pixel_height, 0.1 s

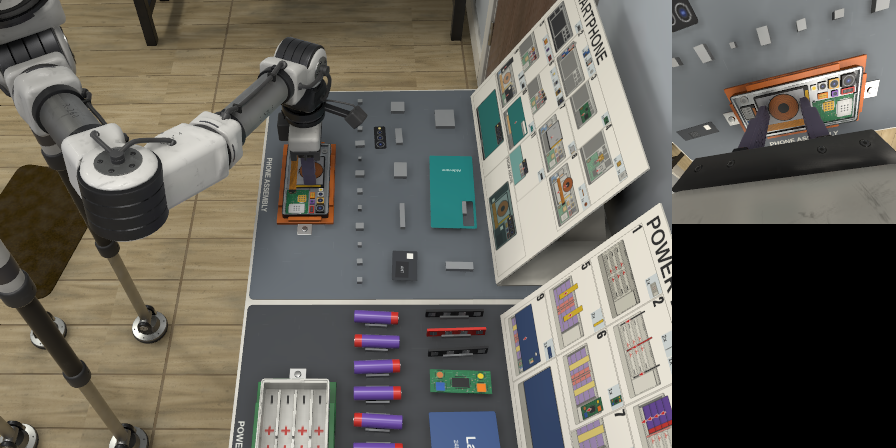R -79 910 833, 0 100 0, -3 0 -100, 44. Base. Camera 936, -3 79 61, 100 4 0

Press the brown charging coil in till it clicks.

R309165026 B500500500
